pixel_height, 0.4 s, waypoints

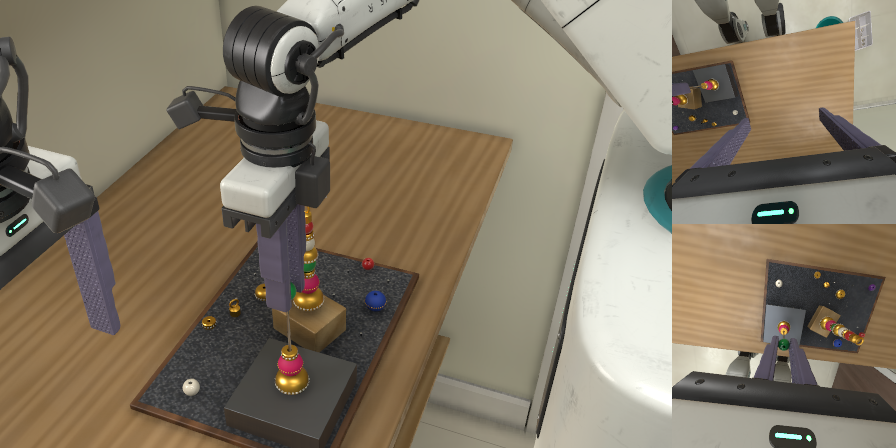R -55 503 558, 0 100 0, 39 0 92, 21. L -222 425 373, 0 100 0, -39 0 -92, 128. Base. Camera 692, 0 60 80, 100 1 0

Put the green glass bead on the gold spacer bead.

R285297175500500500496 L045376267 B500500500
